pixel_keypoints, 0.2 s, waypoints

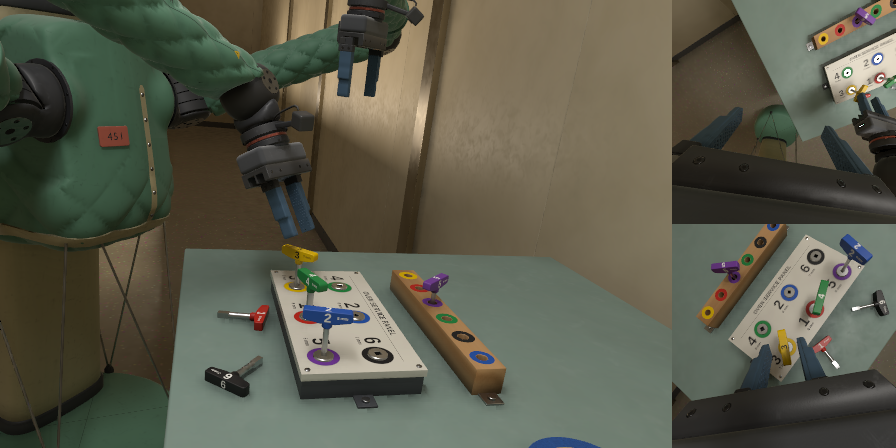R -56 4 786, 34 94 2, -48 19 -85, 36. L 39 -241 960, -11 95 28, -43 21 -88, 110. Camera 361, 11 -95 -28

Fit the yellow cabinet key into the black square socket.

R433392507470500507449511507 L529193499
